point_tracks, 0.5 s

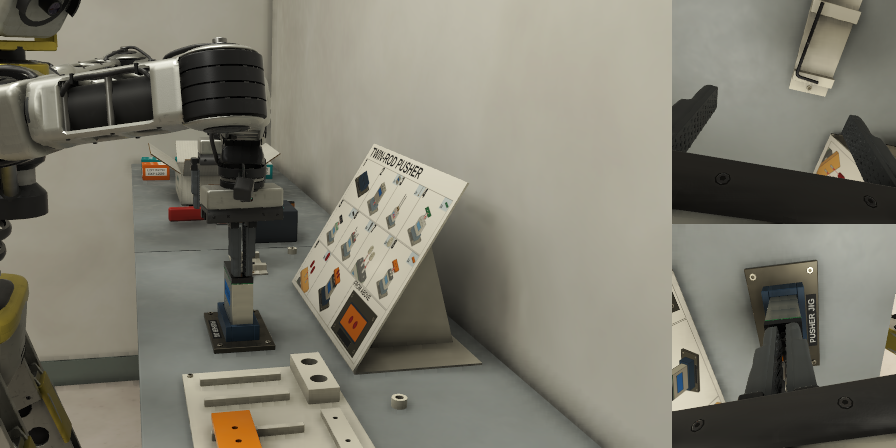R -139 63 1143, -3 97 22, -93 5 -36, 6. L -206 -43 1488, -3 97 22, 97 -3 26, 110. Base. Camera 436, 3 -97 -22
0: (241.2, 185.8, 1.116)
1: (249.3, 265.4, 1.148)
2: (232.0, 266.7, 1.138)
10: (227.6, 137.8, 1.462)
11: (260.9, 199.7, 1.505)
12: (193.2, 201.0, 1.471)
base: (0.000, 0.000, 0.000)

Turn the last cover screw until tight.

0: (241.2, 186.0, 1.116)
1: (254.3, 265.2, 1.151)
2: (227.0, 267.2, 1.136)
10: (227.6, 137.8, 1.461)
11: (260.9, 199.7, 1.505)
12: (193.2, 201.0, 1.471)
